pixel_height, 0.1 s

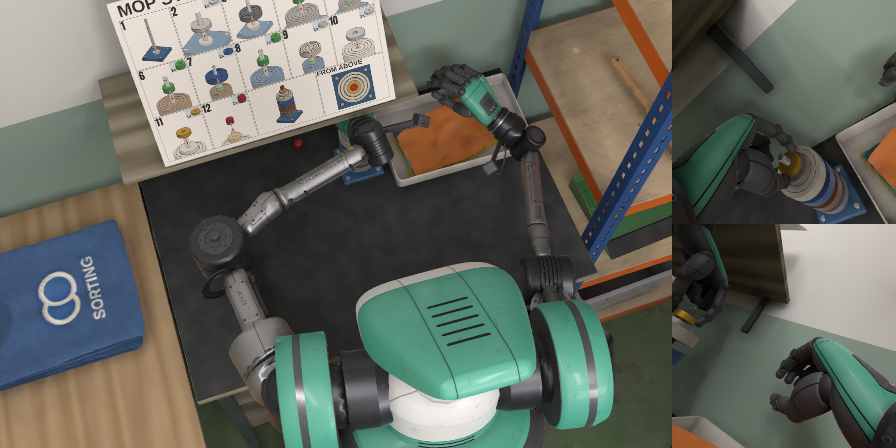R 146 1575 1011, -78 34 53, -24 -94 24, 20, tips 15 29 124, 21 64 125, 4 65 125, -12 64 122, -28 67 109. L -20 1539 910, -7 98 21, 35 22 -91, 9, tips 3 -29 125, 29 -62 126, 7 -44 69, -10 -41 63, -22 -41 56. Base. Camera 1709, -4 91 41, 100 4 0

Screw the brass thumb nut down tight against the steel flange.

R434088134t500500500i500500500m500500500r500500500l500500500 L355123169500500500499t494501500i504499499m500500499r500500500l501500499 B500500500
